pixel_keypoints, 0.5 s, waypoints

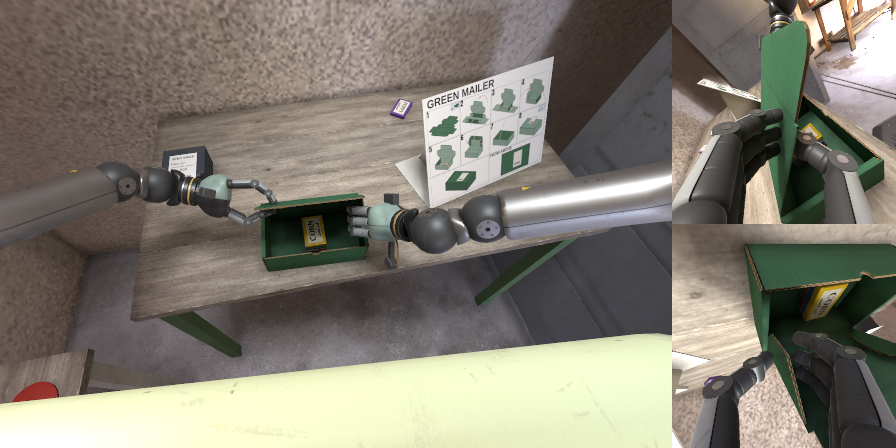R 62 -18 725, -44 -13 89, -90 14 -42, 22, tips 0 -21 145, 23 19 147, 0 19 147, -23 19 146. L -147 -41 687, 96 17 21, -19 98 8, 2, tips 0 11 143, 23 -9 145, 0 -9 145, -23 -9 146. Base. Head -6 58. Camera 1539, 0 -52 -85

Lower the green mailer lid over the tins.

R580501407552488425533493419t500496500i500504500m500505500r500504500 L377456500432476500434467501t500476486i500514494m500514494r500513494 B500500500 E499500
